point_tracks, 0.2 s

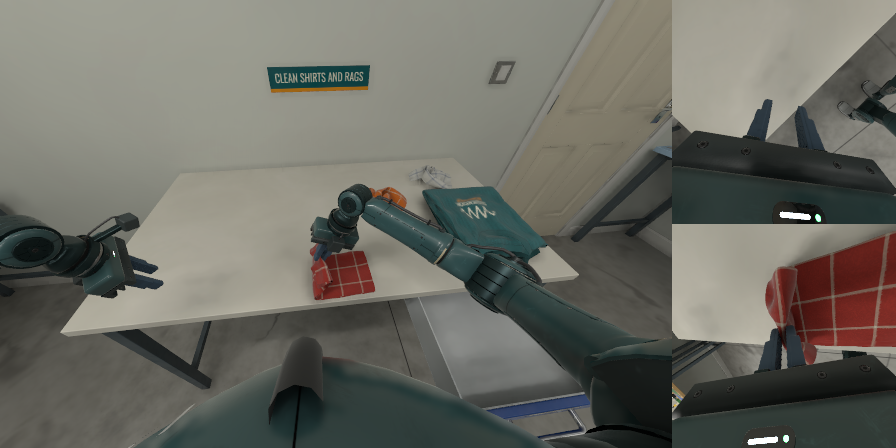R -43 89 615, -41 67 62, 91 22 36, 9. L -404 115 493, 13 44 89, 61 67 -42, 33. Base. Head -7 43. Camera 1381, 0 -73 -68
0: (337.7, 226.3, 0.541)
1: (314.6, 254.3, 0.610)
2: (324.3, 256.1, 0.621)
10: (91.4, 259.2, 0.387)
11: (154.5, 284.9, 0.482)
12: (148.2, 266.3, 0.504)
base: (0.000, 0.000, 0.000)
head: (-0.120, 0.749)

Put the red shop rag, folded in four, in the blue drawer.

0: (342.6, 226.9, 0.544)
1: (318.2, 254.3, 0.612)
2: (326.8, 256.1, 0.622)
head: (-0.122, 0.750)
